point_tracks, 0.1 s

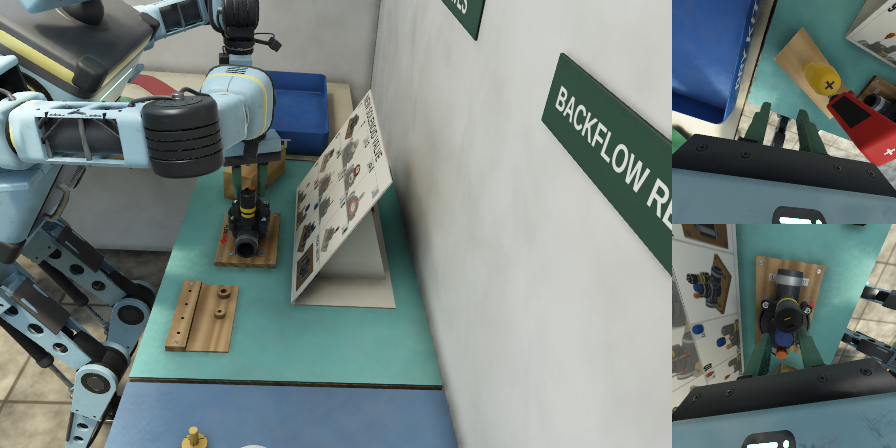R -171 -64 1158, -8 84 54, -92 15 -36, 36. L -227 -287 1374, -8 84 54, 22 54 -81, 37. Base. Camera 703, 8 -84 -54
0: (248.4, 135.1, 1.093)
1: (262.2, 188.9, 1.168)
2: (234.9, 192.4, 1.148)
10: (238.3, 50.7, 1.309)
11: (239.8, 106.1, 1.351)
12: (237.8, 97.0, 1.397)
base: (0.000, 0.000, 0.000)

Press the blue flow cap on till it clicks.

0: (248.4, 130.1, 1.087)
1: (262.2, 184.4, 1.162)
2: (234.8, 187.9, 1.142)
10: (238.2, 50.6, 1.309)
11: (239.7, 106.0, 1.351)
12: (237.7, 96.9, 1.397)
